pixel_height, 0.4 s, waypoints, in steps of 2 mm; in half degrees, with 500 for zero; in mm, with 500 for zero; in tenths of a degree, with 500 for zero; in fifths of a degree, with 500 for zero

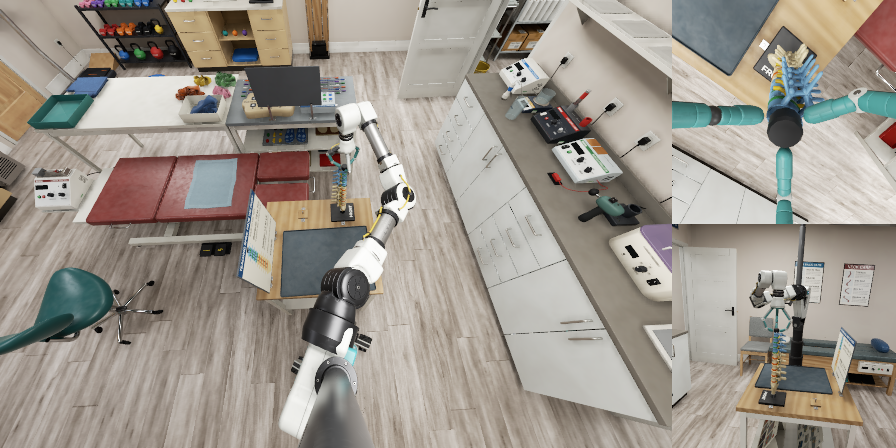R 39 834 738, 0 100 0, -19 0 98, 39, tips 0 -26 167, 22 13 168, -22 13 168. Base. Head -69 61. Camera 2030, 0 88 47, 100 0 0

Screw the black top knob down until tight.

R344170598500500500486t500508500i493496500m507496500 B500500500
